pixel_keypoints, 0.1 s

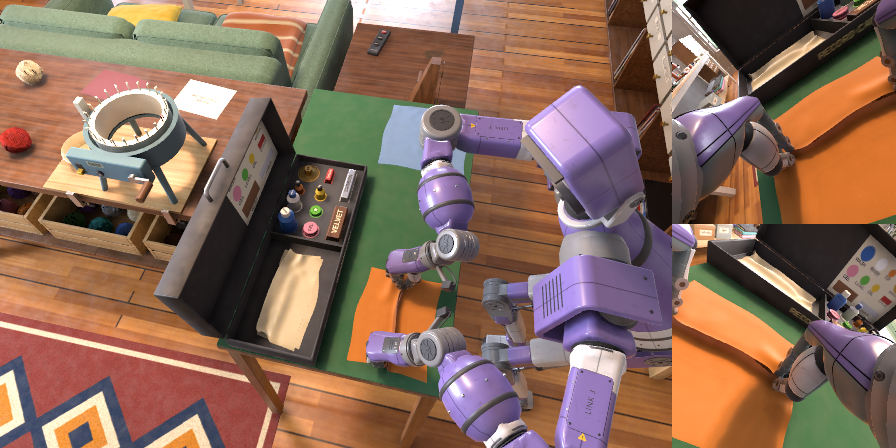R 156 148 1185, 2 57 82, -97 -20 17, 0, tips 16 31 123, 20 44 123, 6 45 124, -12 47 122. L 110 294 1093, 5 50 86, 97 20 -17, 0, tips 16 -32 124, 21 -45 124, 3 -45 124, -13 -47 122. Base. Camera 1096, -4 -54 -84

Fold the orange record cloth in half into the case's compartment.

R566552502565589502557586502t504534486i498483491m499491495r500500500 L549669502551693502543690502t504464484i497518491m502508496r500500500
